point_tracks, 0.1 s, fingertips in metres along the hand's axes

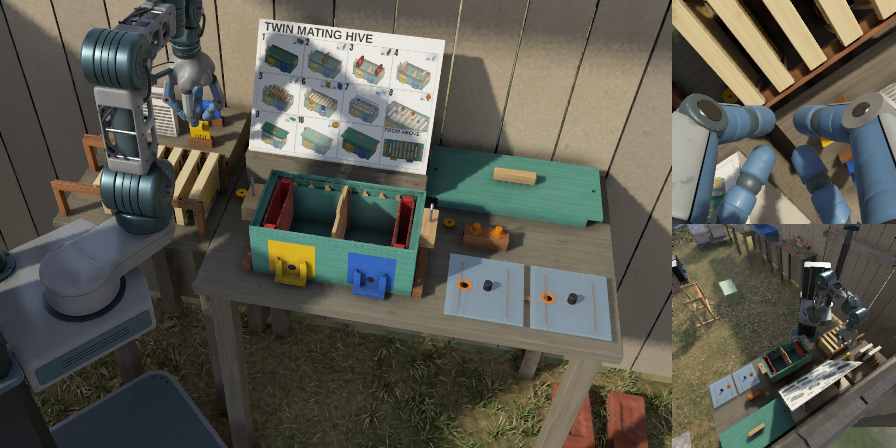R -315 -248 1672, -2 71 70, 4 -70 71, 26, tips 0 -22 157, 23 0 157, 0 22 157, -23 0 157. Base. Camera 1223, 2 -71 -70
0: (188.5, 67.1, 1.587)
1: (193.3, 119.0, 1.656)
2: (196.8, 106.8, 1.688)
3 thumb: (0.000, -0.022, 0.157)
4 index: (0.023, 0.000, 0.157)
5 middle: (0.000, 0.022, 0.157)
6 ring: (-0.023, 0.000, 0.157)
base: (0.000, 0.000, 0.000)

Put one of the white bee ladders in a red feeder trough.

0: (173.7, 59.6, 1.616)
1: (180.6, 110.8, 1.685)
2: (181.0, 99.0, 1.717)
3 thumb: (0.000, -0.023, 0.158)
4 index: (0.024, 0.000, 0.157)
5 middle: (0.000, 0.023, 0.157)
